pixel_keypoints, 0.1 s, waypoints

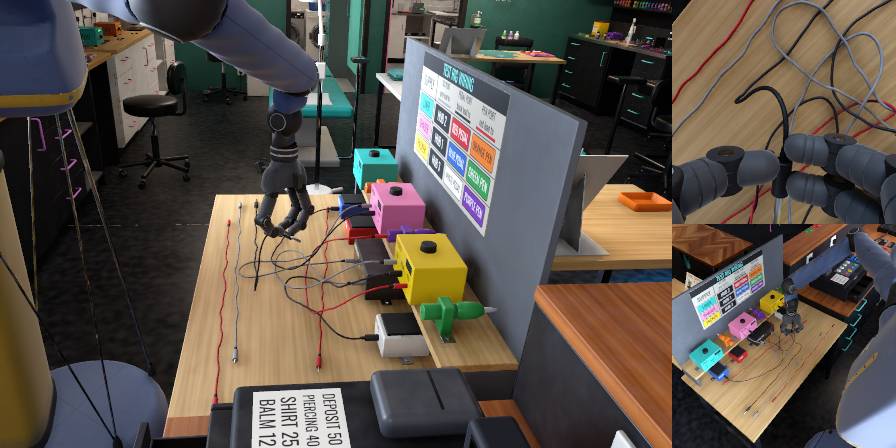R -119 21 1216, -5 92 40, 66 -27 70, 4, tips 0 -15 159, 15 10 160, -15 13 161. Base. Camera 1501, 5 -90 -43

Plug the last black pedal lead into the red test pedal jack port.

R451428522447503523452500520t500510494i500493496m500492496 B500500500
